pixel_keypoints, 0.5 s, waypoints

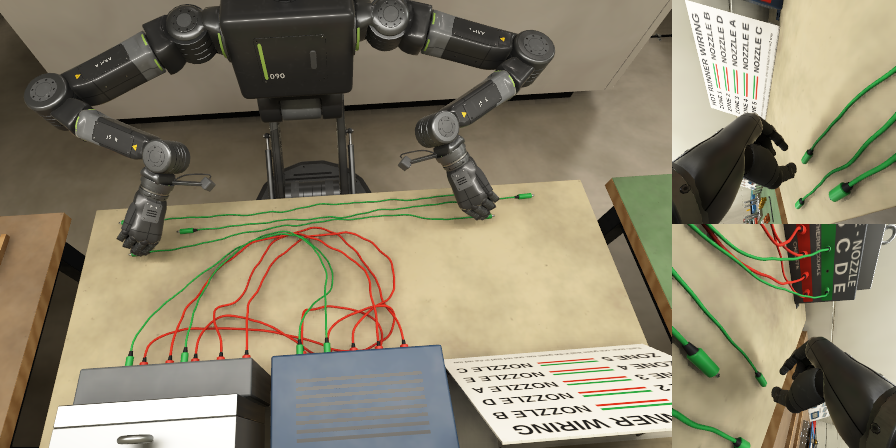R -444 43 932, -64 44 63, 14 87 -47, 11, tips 15 29 124, 15 65 126, 6 43 74, -10 40 66, -21 39 60. L 337 -39 959, 67 31 67, -6 -88 47, 11, tips 15 -29 124, 15 -65 125, 7 -43 74, -10 -40 66, -22 -39 59. Base. Camera 887, -2 -47 -88

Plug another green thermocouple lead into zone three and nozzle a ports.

R342514568309529541308550538t500500500i500500500m500500500r500500499l500500499 L606470566641477541644497539t500500500i500500500m500500500r500500500l500500500 B500500500
